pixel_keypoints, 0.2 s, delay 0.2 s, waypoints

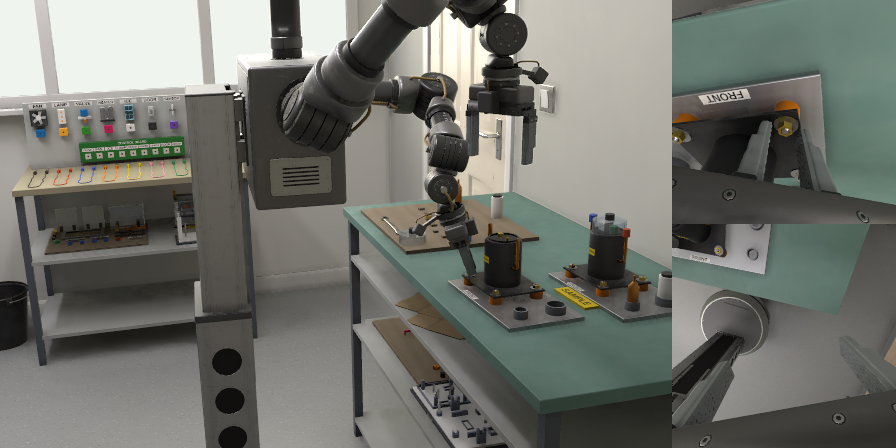R 293 -127 1395, 3 96 28, 64 19 -74, 110. L 317 102 1829, 36 91 21, 14 -28 95, 27. Base. Camera 666, -3 -96 -28

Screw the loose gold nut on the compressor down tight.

R663293500633387500691400500 L617497493631561497635567504 B500500500
